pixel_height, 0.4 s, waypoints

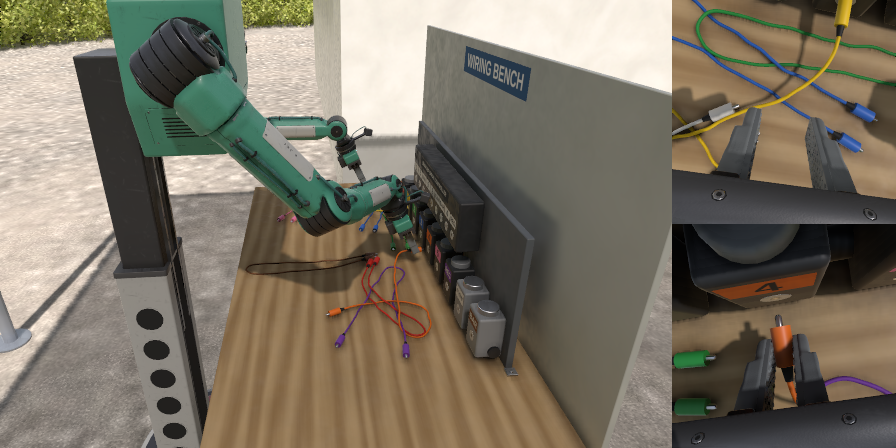R 218 697 1270, 42 91 3, 8 0 -100, 15. L 83 612 1615, 42 91 3, 8 0 -100, 36. Base. Camera 755, -1 44 90, 100 2 0

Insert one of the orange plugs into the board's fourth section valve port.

R417247056500501499485 L362179143500500500500 B500500500
